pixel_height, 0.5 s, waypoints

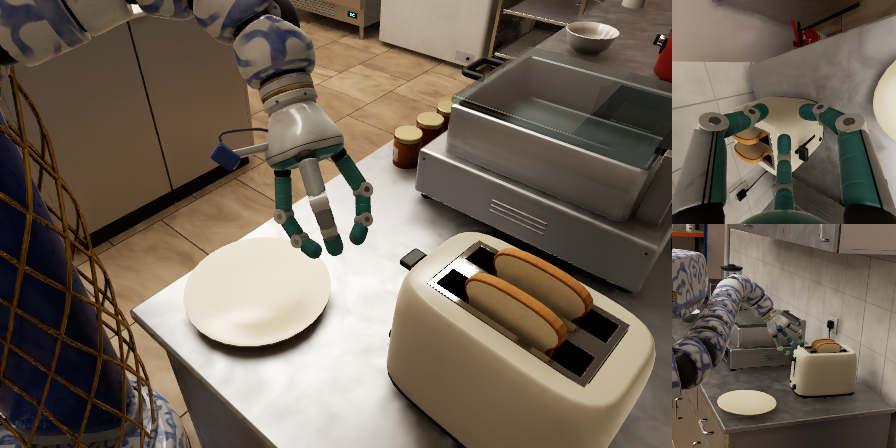R -4 367 408, 30 75 -59, 2 61 79, 41, tips 0 -29 147, 24 14 147, -24 14 147. Camera 606, 0 65 76, 100 0 0

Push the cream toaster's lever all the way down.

R357215233477455504501t500500500i500500500m500500500
